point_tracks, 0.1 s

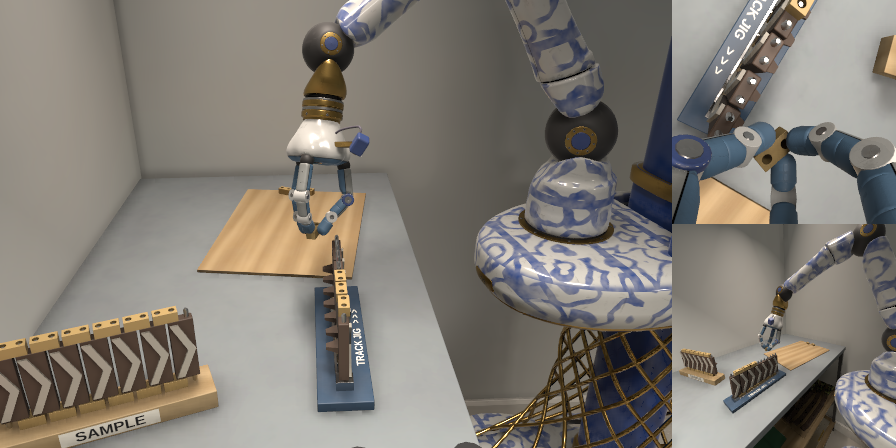R -34 1 870, -9 99 4, -98 -8 -16, 11, tips 0 -15 147, 9 5 144, -13 7 147. Base. Camera 1375, -1 -90 -43
0: (318.7, 140.4, 0.865)
1: (321.9, 224.4, 0.873)
2: (300.4, 222.5, 0.868)
3: (0.000, -0.015, 0.147)
4: (0.009, 0.005, 0.144)
5: (-0.013, 0.007, 0.147)
base: (0.000, 0.000, 0.000)

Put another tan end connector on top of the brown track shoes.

0: (330.4, 144.3, 0.829)
1: (334.3, 231.7, 0.827)
2: (320.6, 231.1, 0.820)
3: (0.000, -0.012, 0.145)
5: (-0.009, 0.002, 0.144)
